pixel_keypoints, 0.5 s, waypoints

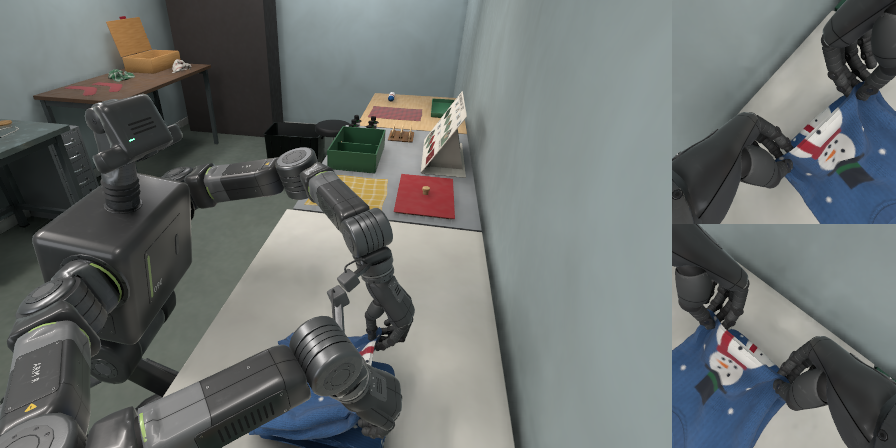R 39 292 651, -25 64 72, 97 20 16, 0, tips 19 44 122, 19 59 126, 3 56 125, -13 51 121, -27 53 110. L 76 219 768, -31 76 57, -86 -48 18, 2, tips 13 -41 123, 24 -57 126, 3 -58 126, -13 -52 122, -28 -52 110. Base. Camera 747, 1 -85 -53

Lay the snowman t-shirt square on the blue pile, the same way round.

R566759524528789520540792521t501525486i500480492m501492496r500500500l500500500 L577636521544687518550694521t506471485i496519492m501511495r500500500l500500500 B500500500
